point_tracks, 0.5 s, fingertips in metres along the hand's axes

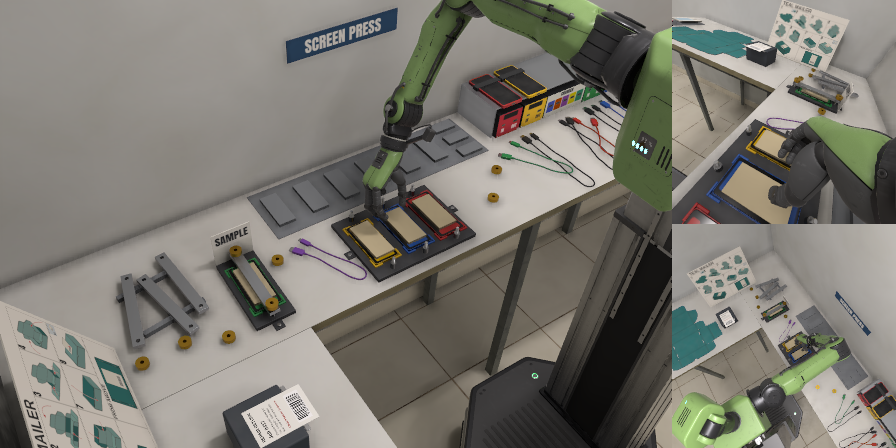R 129 -38 1534, 29 78 56, -80 52 -30, 41, tips 15 19 125, 24 75 126, 6 74 125, -10 40 66. Base. Camera 1128, -1 -71 -70
0: (377.6, 163.3, 1.467)
1: (401.1, 199.8, 1.543)
2: (380.7, 213.2, 1.525)
3 thumb: (0.015, 0.019, 0.125)
4 index: (0.024, 0.075, 0.126)
5 middle: (0.006, 0.074, 0.125)
6 ring: (-0.010, 0.040, 0.066)
base: (0.000, 0.000, 0.000)

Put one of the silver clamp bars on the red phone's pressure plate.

0: (335.7, 145.3, 1.413)
1: (357.3, 184.6, 1.494)
2: (337.6, 197.0, 1.474)
3 thumb: (0.015, 0.023, 0.124)
4 index: (0.024, 0.073, 0.126)
5 middle: (0.006, 0.072, 0.125)
6 ring: (-0.010, 0.040, 0.065)
